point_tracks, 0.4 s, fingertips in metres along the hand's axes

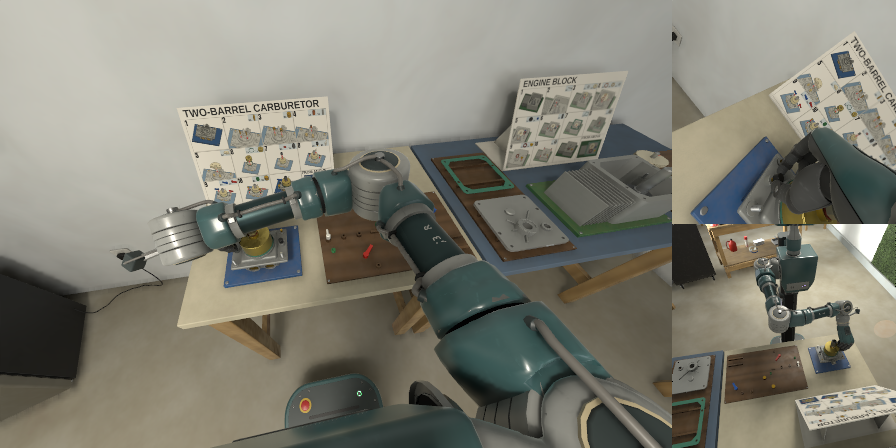R -257 51 559, 15 53 84, -38 -75 54, 0, tips 16 37 124, 17 59 125, 6 45 63, -10 43 56, -22 42 51. Base. Head -10 52. Camera 548, 0 -61 -79
0: (200.6, 216.9, 0.459)
1: (232.6, 246.6, 0.554)
2: (231.5, 240.1, 0.565)
3 thumb: (0.016, 0.037, 0.124)
4 index: (0.017, 0.059, 0.125)
5 middle: (0.006, 0.045, 0.063)
6 ring: (-0.010, 0.043, 0.056)
7 little: (-0.022, 0.042, 0.051)
base: (0.000, 0.000, 0.000)
head: (-0.175, 0.908)

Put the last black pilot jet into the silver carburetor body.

0: (201.5, 217.9, 0.461)
1: (233.2, 247.2, 0.556)
2: (232.1, 240.9, 0.567)
3 thumb: (0.018, 0.047, 0.121)
4 index: (0.018, 0.048, 0.122)
6 ring: (-0.011, 0.043, 0.056)
7 little: (-0.021, 0.042, 0.051)
